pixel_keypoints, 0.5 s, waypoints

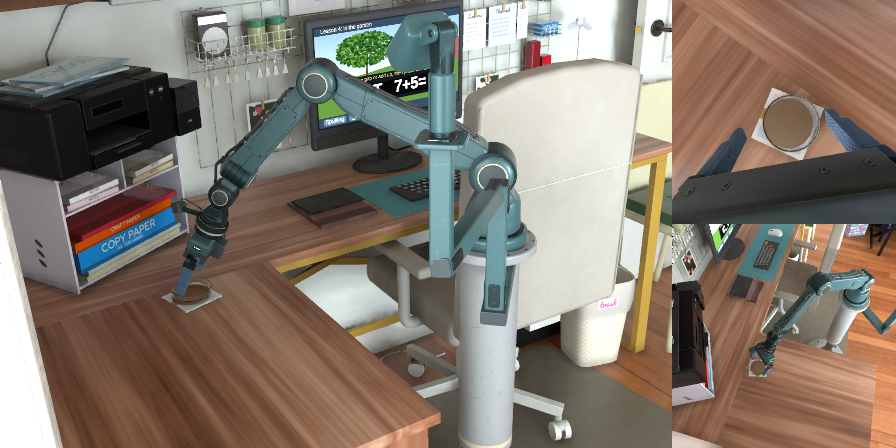R -314 113 1753, -39 81 45, 19 -41 89, 110. Camera 851, -5 -91 -41

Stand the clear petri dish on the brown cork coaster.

R396459475366549475386510476
